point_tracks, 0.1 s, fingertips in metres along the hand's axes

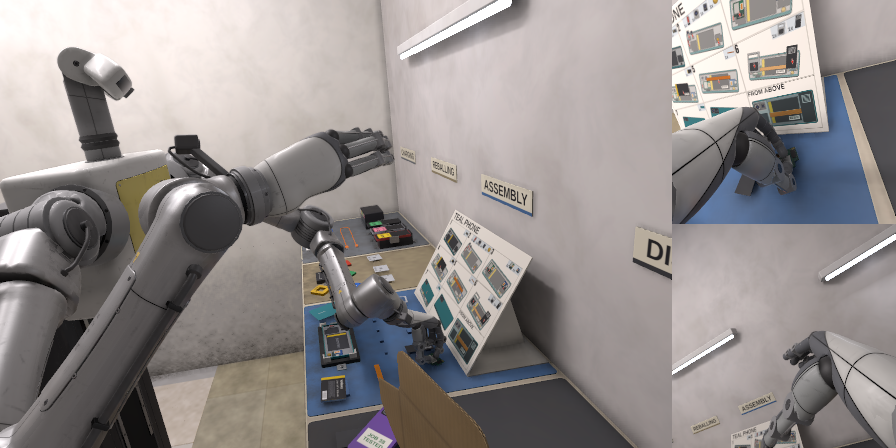R 6 -84 553, 39 -7 92, 82 -43 -38, 104, tips 9 -10 133, 25 112 135, 7 113 135, -11 113 131. L 233 328 966, 24 96 11, -81 27 -52, 1, tips 18 -38 123, 19 -63 125, 7 -47 71, -11 -45 63. Base. Camera 628, -13 -95 -28
0: (298.3, 155.3, 0.443)
1: (303.9, 183.2, 0.576)
2: (377.4, 140.2, 0.529)
3 thumb: (0.009, -0.010, 0.133)
4 index: (0.025, 0.112, 0.135)
5 middle: (0.007, 0.113, 0.135)
6 ring: (-0.011, 0.113, 0.131)
10: (420.2, 311.7, 0.952)
11: (428.0, 359.8, 0.960)
12: (433.9, 356.1, 0.971)
13 thumb: (0.018, -0.038, 0.123)
14 index: (0.019, -0.063, 0.125)
15 middle: (0.007, -0.047, 0.071)
16 ring: (-0.011, -0.045, 0.063)
base: (0.000, 0.000, 0.000)

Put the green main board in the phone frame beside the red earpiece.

0: (297.9, 155.1, 0.443)
1: (303.6, 183.0, 0.576)
2: (377.0, 140.0, 0.529)
10: (414.6, 302.0, 0.957)
11: (421.3, 350.2, 0.965)
12: (427.6, 347.1, 0.974)
13 thumb: (0.019, -0.045, 0.121)
14 index: (0.020, -0.057, 0.121)
15 middle: (0.007, -0.048, 0.070)
16 ring: (-0.011, -0.045, 0.062)
